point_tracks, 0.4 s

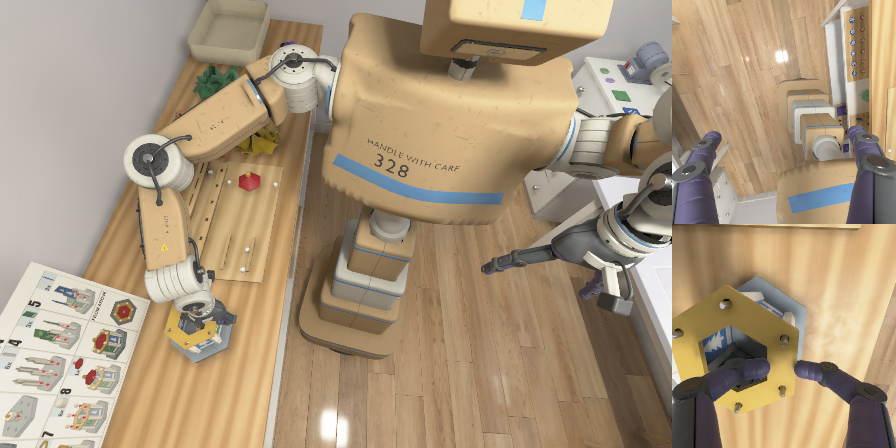R -315 250 821, -15 51 84, 99 12 10, 22, tips 0 -21 131, 0 17 131. L 309 85 489, -8 49 87, -97 -24 5, 126, tips 0 75 146, 0 -74 147. Base. Camera 972, 8 -50 -86
0: (202.5, 307.0, 0.720)
1: (203.4, 320.1, 0.819)
2: (220.1, 321.5, 0.823)
3: (0.000, -0.021, 0.131)
4: (0.000, 0.017, 0.131)
10: (601.1, 244.8, 0.385)
11: (490.4, 267.2, 0.492)
12: (586.2, 291.4, 0.485)
13: (0.000, 0.075, 0.146)
14: (0.000, -0.074, 0.147)
base: (0.000, 0.000, 0.000)

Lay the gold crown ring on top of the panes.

0: (202.2, 306.7, 0.718)
1: (200.8, 319.6, 0.817)
2: (222.1, 321.5, 0.822)
3: (0.000, -0.027, 0.131)
4: (0.000, 0.024, 0.131)
10: (601.1, 244.8, 0.385)
11: (490.4, 267.2, 0.492)
12: (586.3, 291.4, 0.485)
